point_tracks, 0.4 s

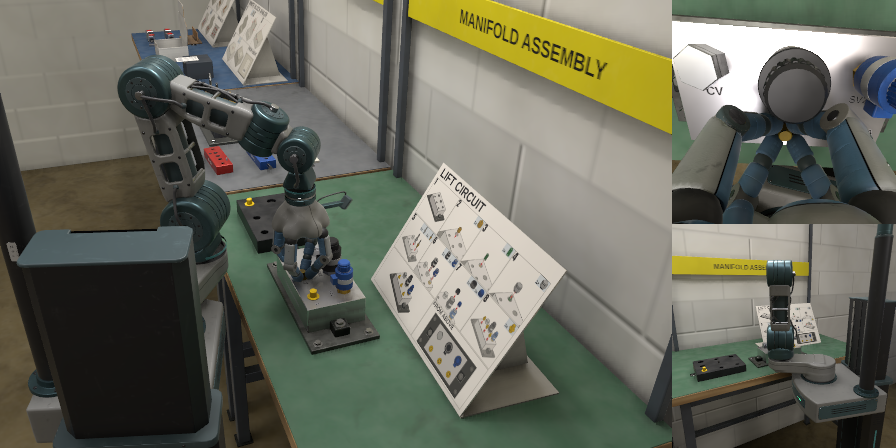R -69 92 1295, -1 87 49, -35 45 -82, 13, tips 0 -15 157, 17 0 157, 0 17 157, -16 0 158. Base. Camera 1701, 1 -87 -49
0: (299.8, 216.5, 1.236)
1: (304.1, 264.3, 1.308)
2: (297.5, 272.8, 1.281)
3: (0.000, -0.015, 0.157)
4: (0.017, 0.000, 0.157)
5: (0.000, 0.017, 0.157)
6: (-0.016, 0.000, 0.158)
base: (0.000, 0.000, 0.000)

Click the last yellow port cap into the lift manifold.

0: (300.0, 216.6, 1.236)
1: (305.5, 262.8, 1.314)
2: (296.4, 274.5, 1.276)
3: (0.000, -0.023, 0.157)
4: (0.022, 0.000, 0.158)
5: (0.000, 0.023, 0.158)
6: (-0.023, 0.000, 0.158)
